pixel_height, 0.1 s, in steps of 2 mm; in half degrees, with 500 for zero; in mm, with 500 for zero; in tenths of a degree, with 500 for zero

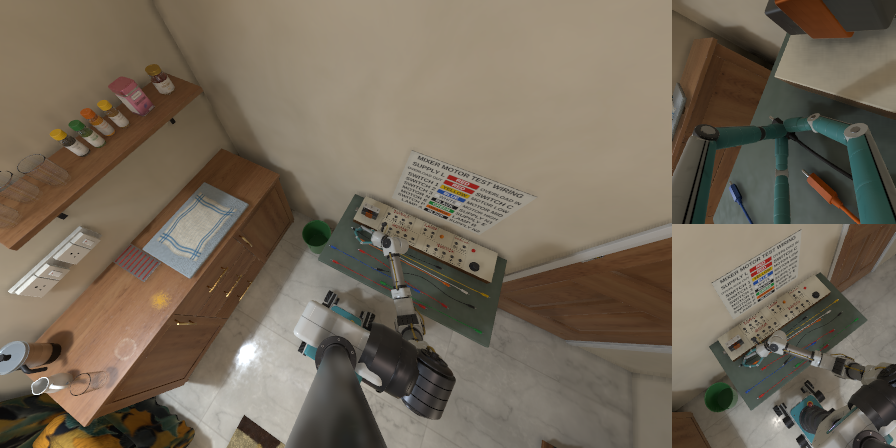R 117 1199 512, -63 57 52, 44 82 -37, 1, tips 0 -3 195, 8 1 197, -8 2 197. Base. Camera 1991, 0 91 42, 100 0 0

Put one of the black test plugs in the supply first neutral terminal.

R359226416502498489514t500510496i476491489m524491490 B500500500
